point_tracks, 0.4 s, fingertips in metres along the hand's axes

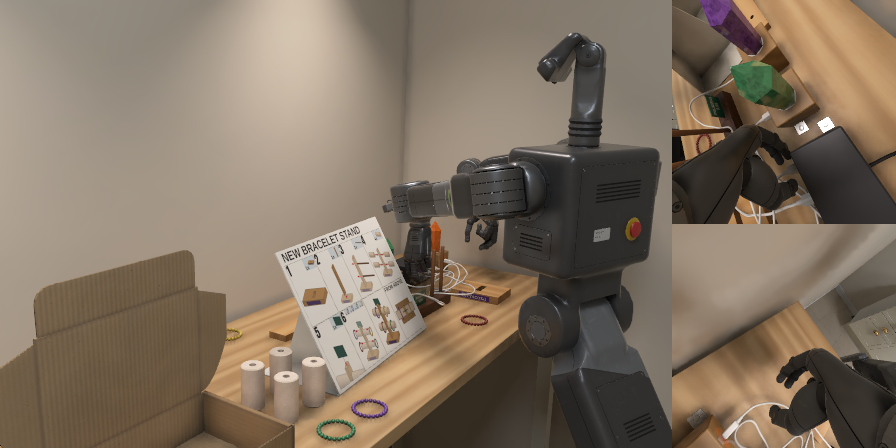R 425 55 2050, -36 89 29, 87 43 -23, 32, tips 15 23 124, 24 70 126, 6 70 125, -10 40 66, -22 39 59. L 243 138 1948, 31 75 58, 39 -66 65, 28, tips 15 -26 124, 24 -69 125, 6 -69 125, -10 -41 62, -22 -40 56. Base. Camera 604, 1 -98 -22
0: (491.4, 205.7, 2.015)
1: (466.6, 237.2, 2.056)
2: (482.3, 244.7, 2.044)
3 thumb: (0.015, 0.023, 0.124)
4 index: (0.024, 0.070, 0.126)
5 middle: (0.006, 0.070, 0.125)
6 ring: (-0.010, 0.040, 0.066)
7 little: (-0.022, 0.039, 0.059)
10: (408.7, 240.1, 1.878)
11: (421.6, 265.0, 1.963)
12: (416.5, 276.6, 1.932)
13 thumb: (0.015, -0.026, 0.124)
14 index: (0.024, -0.069, 0.125)
15 middle: (0.006, -0.069, 0.125)
16 ring: (-0.010, -0.041, 0.062)
17 little: (-0.022, -0.040, 0.056)
base: (0.000, 0.000, 0.000)

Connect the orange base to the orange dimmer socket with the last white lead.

0: (491.1, 205.8, 2.015)
1: (466.3, 237.3, 2.055)
2: (482.0, 244.8, 2.044)
4 index: (0.024, 0.070, 0.125)
5 middle: (0.006, 0.071, 0.125)
7 little: (-0.021, 0.039, 0.059)
10: (414.6, 219.7, 1.856)
11: (427.6, 245.2, 1.942)
12: (422.2, 257.7, 1.908)
13 thumb: (0.015, -0.023, 0.124)
14 index: (0.023, -0.071, 0.125)
15 middle: (0.006, -0.070, 0.125)
16 ring: (-0.010, -0.041, 0.064)
17 little: (-0.022, -0.040, 0.058)
